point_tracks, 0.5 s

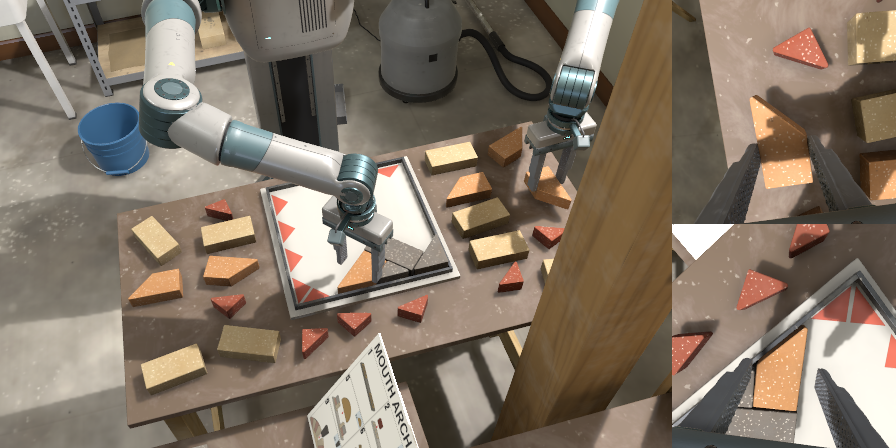R 47 85 1325, 6 62 78, -83 -41 39, 72. L 462 -96 1439, 6 62 78, -96 25 -13, 55. Base. Camera 1980, -6 -62 -78
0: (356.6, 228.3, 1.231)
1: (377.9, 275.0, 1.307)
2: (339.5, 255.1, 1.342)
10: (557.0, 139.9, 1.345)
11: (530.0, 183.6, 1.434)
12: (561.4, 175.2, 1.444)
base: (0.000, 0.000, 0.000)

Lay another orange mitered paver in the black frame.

0: (286.2, 263.0, 1.174)
1: (300.2, 318.0, 1.240)
2: (286.7, 279.8, 1.296)
10: (528.9, 136.4, 1.305)
11: (510.7, 186.1, 1.384)
12: (527.6, 168.6, 1.412)
